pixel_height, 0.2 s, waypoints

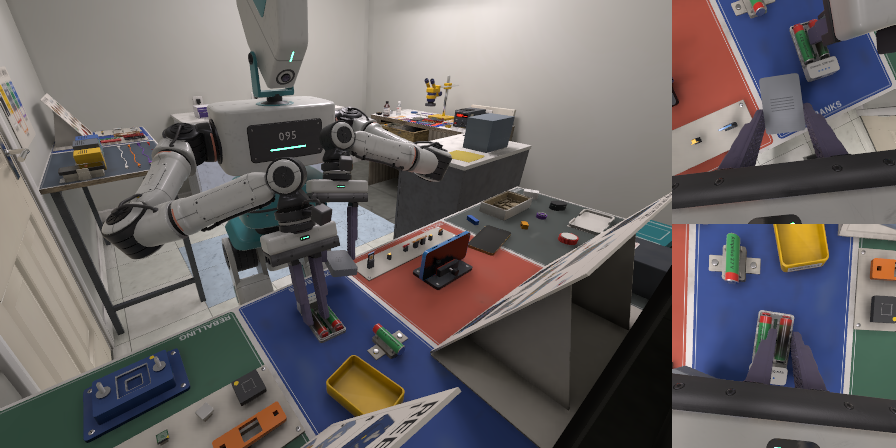R -43 424 434, 16 95 -28, -86 0 -51, 22. L -1 396 585, -1 92 -40, -94 -14 -32, 55. Base. Camera 457, -1 48 88, 100 1 0

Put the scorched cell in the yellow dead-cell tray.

R316318023500500500500 L337254061500500500490 B500500500
